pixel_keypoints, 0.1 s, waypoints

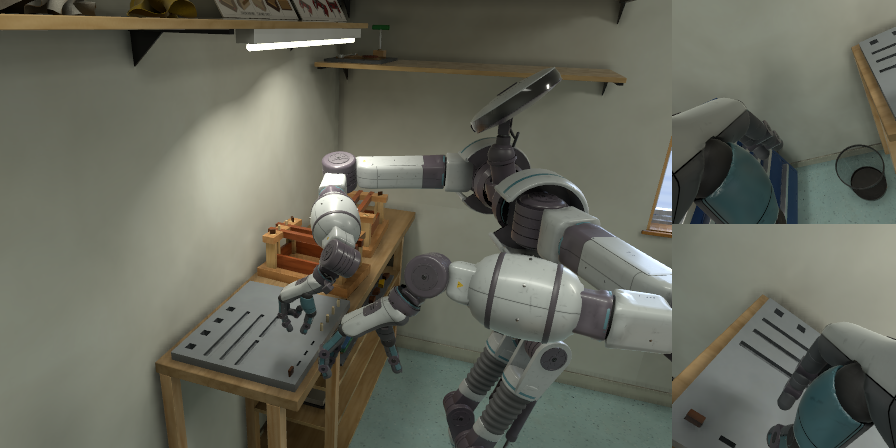R -110 288 1424, -2 93 38, -95 -13 27, 8, tips 21 38 153, 24 78 154, 9 54 93. L 54 291 1044, -2 93 37, 100 1 2, 119, tips 22 14 152, 30 -130 154, 6 -130 154. Base. Camera 920, 2 -93 -37

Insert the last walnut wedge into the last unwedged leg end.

R455637459458696460451693460t500500500m500500500 L527634500558710500491709500 B500500500
